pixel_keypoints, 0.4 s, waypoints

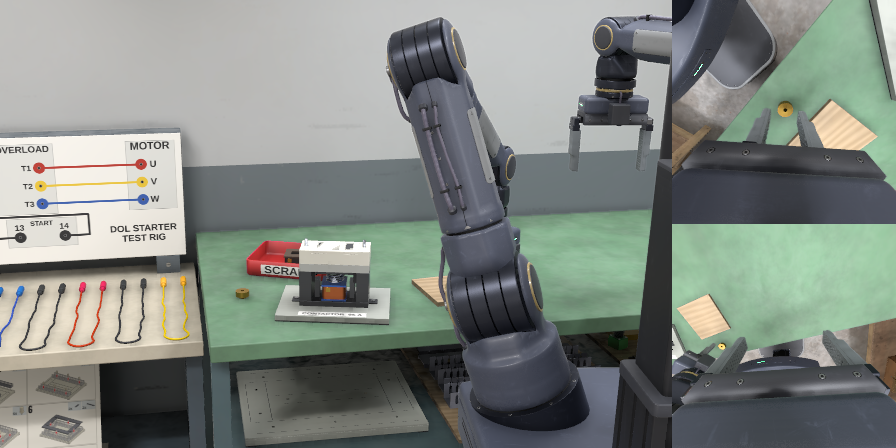R 487 -108 1558, 0 96 28, 100 0 3, 110. L 249 116 1490, -1 96 28, -75 -20 64, 38. Base. Camera 577, 0 -96 -29

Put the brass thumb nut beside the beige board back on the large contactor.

R775309500 L645521505627613505656626505 B500500500
